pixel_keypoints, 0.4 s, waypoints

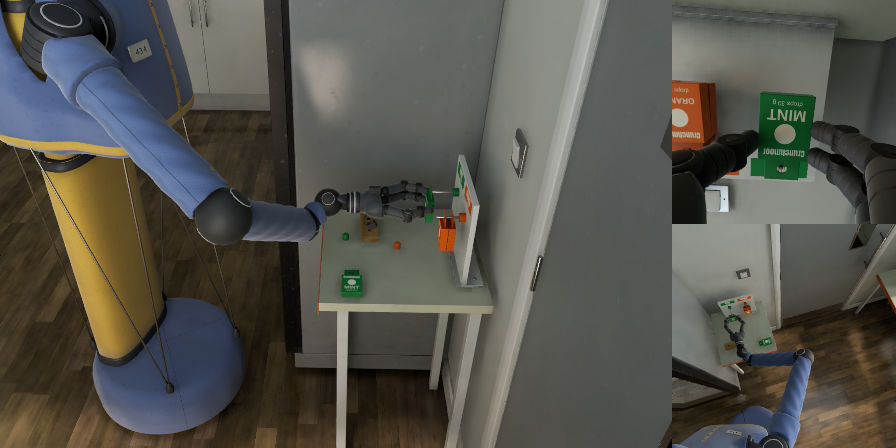R 242 -59 1685, 100 0 0, 0 -58 82, 49, tips 0 -36 176, 15 36 178, -15 35 178. Base. Camera 1073, 0 -81 -58

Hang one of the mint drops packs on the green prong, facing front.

R556466500601475503598459496t500508498i500495499m500494499 B500500500
